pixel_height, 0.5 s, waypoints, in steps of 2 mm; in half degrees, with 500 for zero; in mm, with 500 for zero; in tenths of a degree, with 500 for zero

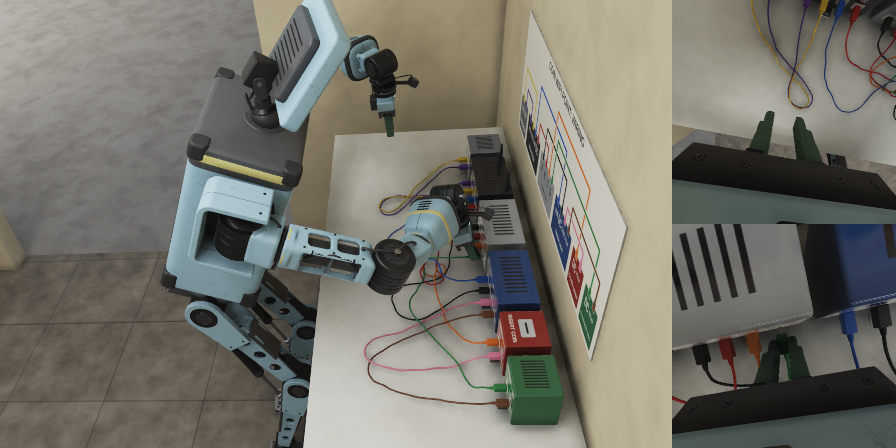R 260 1214 1255, 36 93 -3, -6 -1 -100, 14. L 64 1018 1601, 8 100 -1, -5 0 -100, 28. Base. Camera 2042, -6 65 76, 100 9 0

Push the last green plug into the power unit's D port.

R479253413500500500486 L389128512 B500500500
